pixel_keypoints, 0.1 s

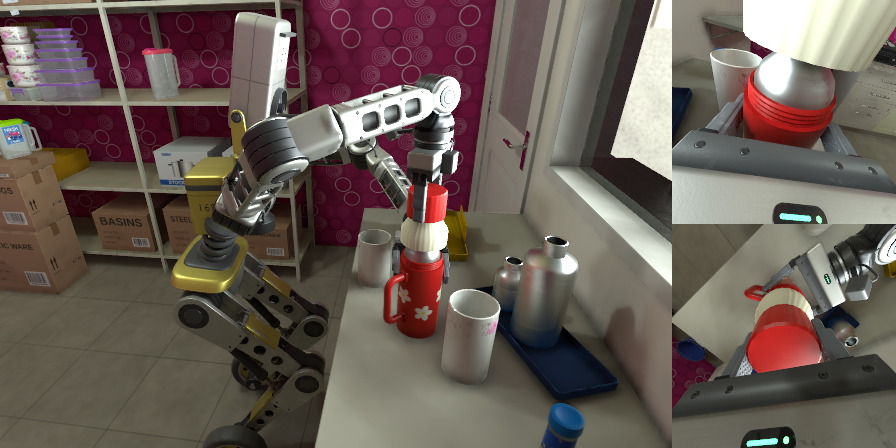R 172 -31 769, 2 90 44, 51 -39 77, 70. L 174 104 827, -14 57 -81, -99 -5 14, 88. Base. Camera 1340, -2 -90 -44

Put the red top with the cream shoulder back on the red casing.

R593401514580503520594479508 L582521500559571499607577501 B500500500
